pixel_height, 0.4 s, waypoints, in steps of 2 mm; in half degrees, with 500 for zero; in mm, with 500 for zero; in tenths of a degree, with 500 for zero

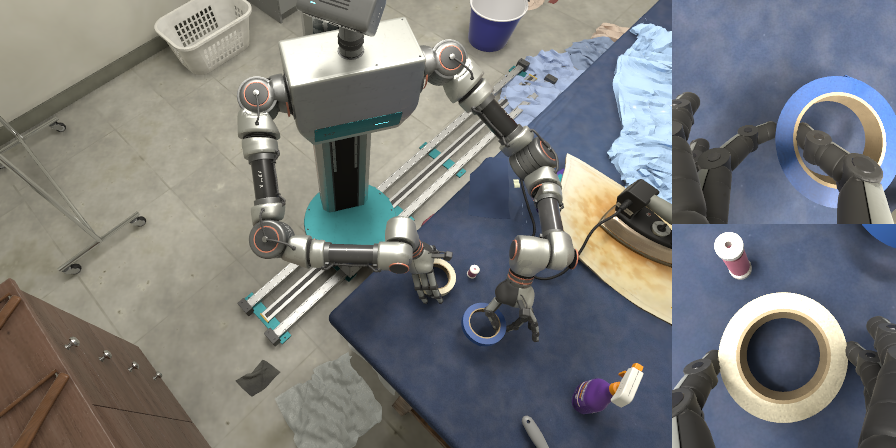R 243 1178 453, 50 85 -16, -22 -5 -97, 106, tips 0 -63 145, 23 77 145, 0 60 148, -23 77 145. L 400 1142 294, -10 84 -54, -98 0 19, 11, tips 0 16 145, 23 -78 145, 0 -12 146, -23 -78 145. Base. Camera 2006, -3 88 47, 100 4 0

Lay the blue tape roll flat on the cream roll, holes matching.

R433276407500500500485t500522502i500500500m500468500r500500500 L500320433500503500490t500481491i500499500m500528485r500500500 B500500500
